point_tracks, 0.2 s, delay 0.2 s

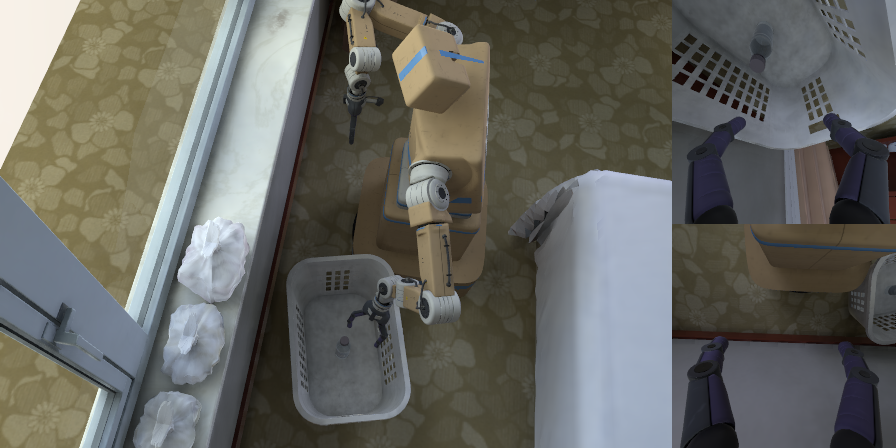R 63 -341 1989, -1 44 90, -16 89 -43, 126, tips 0 -74 146, 0 74 147. L 92 364 1961, -33 73 60, 80 55 -22, 92, tips 0 55 146, 0 -54 147. Camera 2261, 4 -43 -90
0: (355.1, 99.1, 1.881)
1: (356.8, 104.0, 2.021)
2: (350.5, 139.4, 1.958)
3: (0.000, -0.074, 0.146)
4: (0.000, 0.074, 0.147)
10: (376.3, 309.9, 1.889)
11: (376.6, 343.2, 1.948)
12: (349.0, 323.1, 1.973)
13: (0.000, 0.055, 0.146)
14: (0.000, -0.054, 0.147)

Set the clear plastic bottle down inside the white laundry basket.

0: (355.0, 99.2, 1.882)
1: (356.7, 104.1, 2.021)
2: (350.5, 139.5, 1.958)
10: (387.7, 313.6, 1.863)
11: (387.7, 347.5, 1.922)
12: (359.4, 326.9, 1.947)
